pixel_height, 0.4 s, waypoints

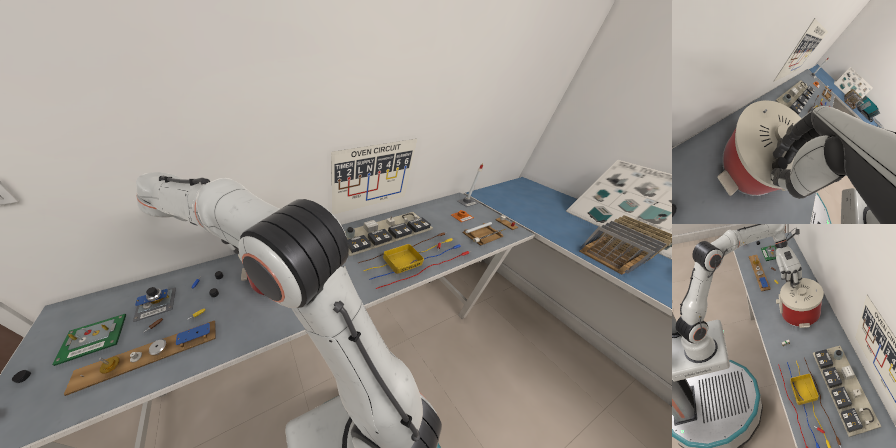R -278 506 519, 1 100 0, 83 0 56, 17, tips 22 46 177, 34 83 178, 8 86 178, -14 59 80, -31 59 72. Camera 682, 0 61 79, 100 0 0

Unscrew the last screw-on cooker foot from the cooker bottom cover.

R248249176500448500485t500516495i498492497m500492497r500501499l501500500
